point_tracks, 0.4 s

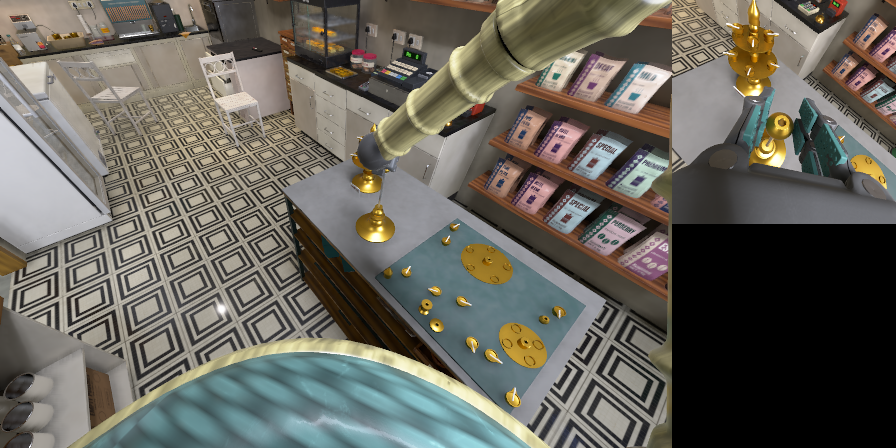R 162 -199 811, 30 -13 95, 93 28 -25, 35. Base. Camera 1647, 0 -67 -74
0: (380.8, 156.4, 0.698)
1: (377.2, 159.1, 0.818)
2: (394.0, 162.8, 0.804)
base: (0.000, 0.000, 0.000)

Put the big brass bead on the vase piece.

0: (379.5, 162.7, 0.713)
1: (381.3, 165.6, 0.829)
2: (387.3, 167.0, 0.824)
